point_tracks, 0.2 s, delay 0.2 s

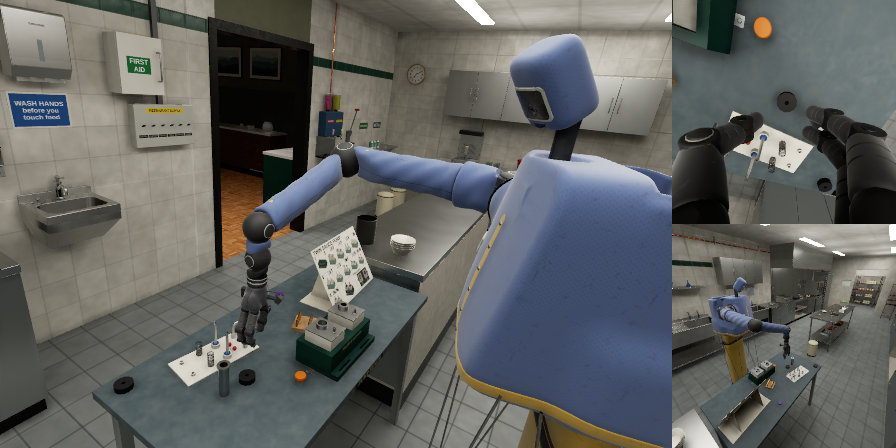R -256 345 1163, -11 93 34, -30 30 -91, 53, tips 0 -38 176, 15 37 178, -15 37 178. Base. Camera 921, 8 -94 -34
0: (255.3, 299.1, 1.122)
1: (259.5, 325.6, 1.196)
2: (248.1, 338.6, 1.130)
3: (0.000, -0.038, 0.176)
4: (0.015, 0.037, 0.178)
5: (-0.015, 0.037, 0.178)
base: (0.000, 0.000, 0.000)

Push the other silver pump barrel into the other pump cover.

0: (225.2, 310.8, 1.068)
1: (232.3, 338.0, 1.141)
2: (218.7, 352.4, 1.075)
